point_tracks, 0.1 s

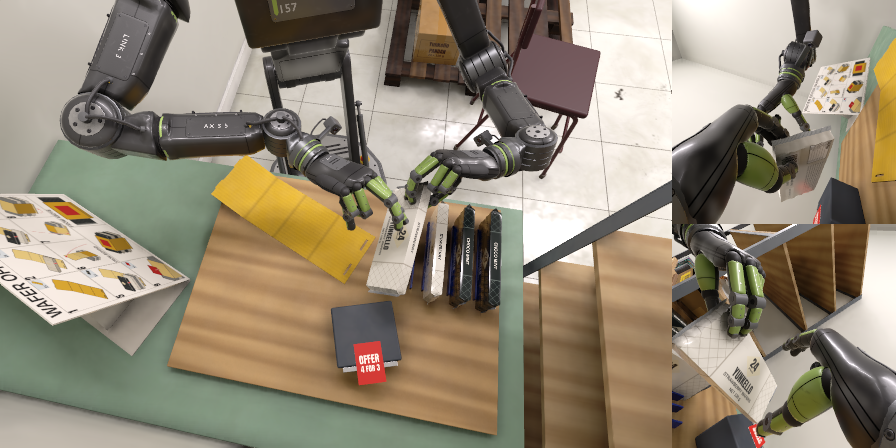R 64 -3 608, 41 87 29, 65 -6 -75, 96, tips 15 -10 124, 24 103 125, 6 104 125, -10 40 66, -21 39 59. L 149 -43 646, -61 75 25, 75 45 49, 17, tips 15 -31 124, 23 -64 125, 6 -64 125, -10 -42 56, -22 -42 51. Base. Camera 797, -2 -37 -93
0: (344.4, 156.5, 0.574)
1: (349.1, 223.3, 0.652)
2: (399.4, 219.3, 0.565)
3: (0.015, -0.010, 0.124)
4: (0.024, 0.103, 0.125)
5: (0.006, 0.104, 0.125)
6: (-0.010, 0.040, 0.066)
7: (-0.021, 0.039, 0.059)
10: (464.3, 146.1, 0.616)
11: (424.1, 204.4, 0.655)
12: (411.0, 194.4, 0.637)
13: (0.015, -0.031, 0.124)
14: (0.023, -0.064, 0.125)
15: (0.006, -0.064, 0.125)
16: (-0.010, -0.042, 0.056)
17: (-0.022, -0.042, 0.051)
base: (0.000, 0.000, 0.000)

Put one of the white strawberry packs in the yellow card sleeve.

0: (344.3, 156.5, 0.574)
1: (349.0, 223.3, 0.652)
2: (399.3, 219.2, 0.564)
3: (0.015, -0.009, 0.124)
6: (-0.010, 0.040, 0.065)
10: (466.3, 149.7, 0.615)
11: (420.2, 203.8, 0.648)
12: (413.1, 197.4, 0.635)
13: (0.018, -0.056, 0.115)
14: (0.021, -0.051, 0.121)
15: (0.005, -0.052, 0.119)
16: (-0.010, -0.042, 0.057)
17: (-0.021, -0.041, 0.051)
